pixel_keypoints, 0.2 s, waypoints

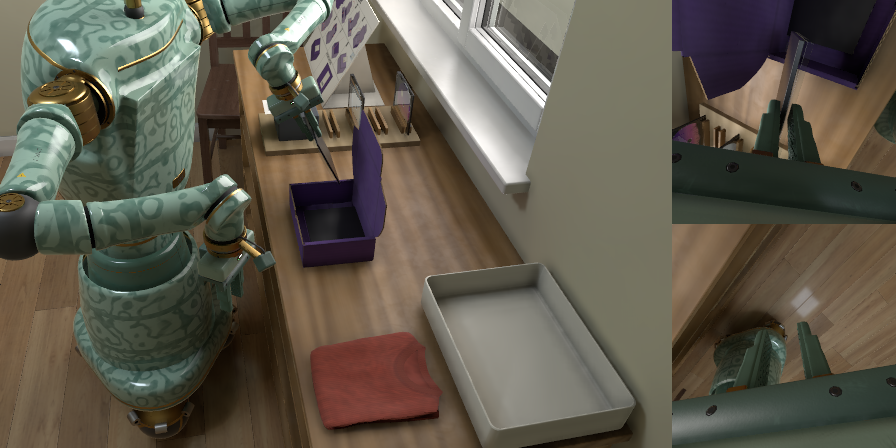R -184 129 1095, -3 77 63, -37 58 -73, 28. L -51 -205 1396, 39 64 66, -90 42 12, 10. Base. Camera 931, 4 -77 -64

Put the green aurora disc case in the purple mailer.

R390532500402594500389621500 L450325474474388474482381474 B500500500
